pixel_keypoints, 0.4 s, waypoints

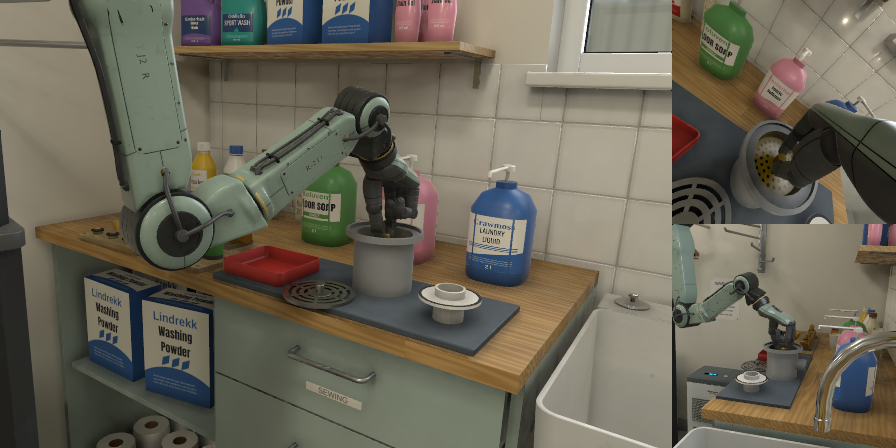R 91 16 1033, 0 96 28, 55 -23 80, 1, tips 20 42 148, 21 73 150, 8 52 85, -14 48 76. Camera 1265, 4 -97 -23

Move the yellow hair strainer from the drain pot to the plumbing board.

R554372485551471487555468483t502518494i503482494m500500494r500501495
